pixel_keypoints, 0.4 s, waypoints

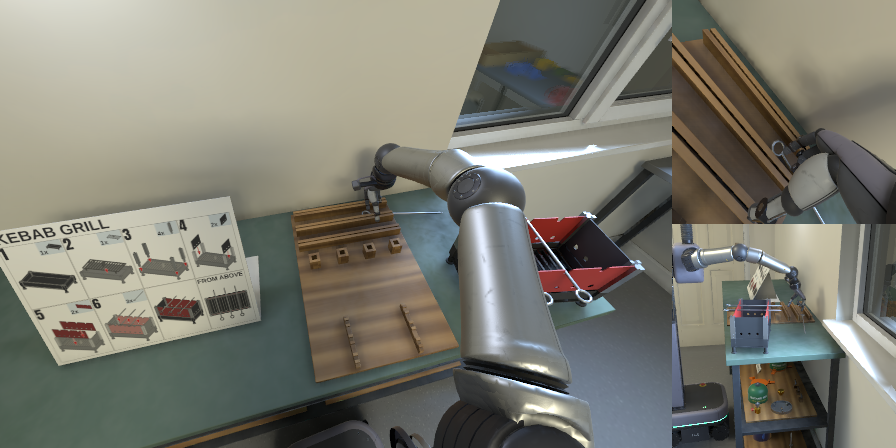R 106 -36 776, 8 88 46, -21 -44 88, 48, tips 13 -3 105, 12 79 105, 6 36 62, -8 34 55. Base. Head -18 48. Camera 620, 0 -67 -74

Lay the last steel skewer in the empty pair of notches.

R563416494558474552554461513t501518486i501482486m500500500r500500500 B500500500
